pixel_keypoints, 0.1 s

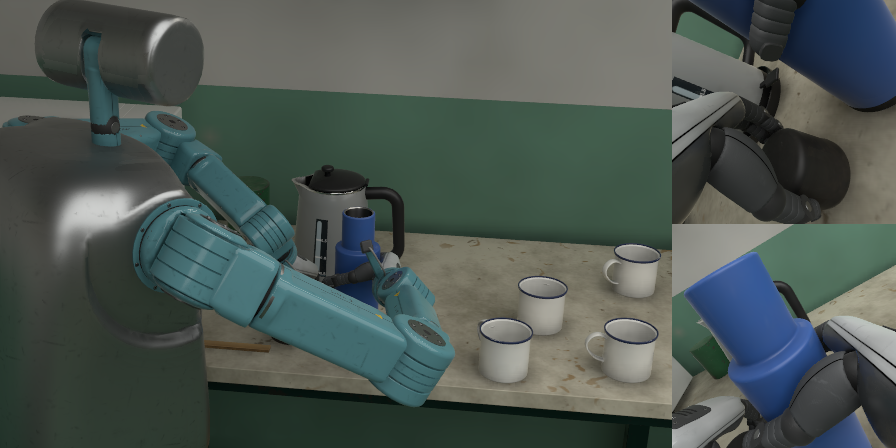R 20 81 1908, -75 8 65, 61 -29 74, 87, tips 15 -1 124, 21 106 124, 4 95 125. L -77 153 1968, -19 85 48, -56 31 -77, 66, tips 15 -6 125, 21 -87 125, 4 -86 125. Camera 952, 2 -92 -39

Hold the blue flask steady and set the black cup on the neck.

R566563500492584501528556499t500505500i500500500m500495500 L468524496445622498467600493t503462494i499526497m500512498
